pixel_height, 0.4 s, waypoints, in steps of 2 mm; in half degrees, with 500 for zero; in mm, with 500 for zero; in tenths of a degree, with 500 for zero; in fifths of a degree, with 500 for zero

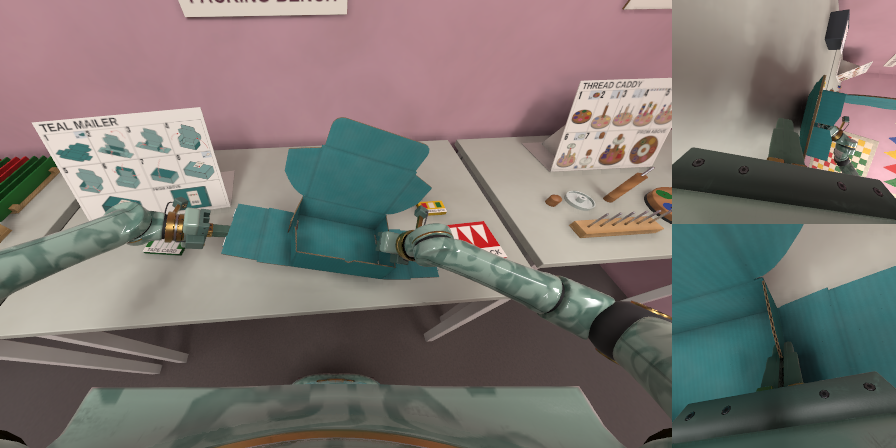R 133 544 335, -27 81 51, 95 32 -1, 2. L -252 479 332, 82 51 26, 53 -85 -1, 0. Base. Head 0 53. Camera 1375, 0 80 60, 100 0 0

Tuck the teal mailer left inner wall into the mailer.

R379244415500500477498 L250233444500500506501 B500500500
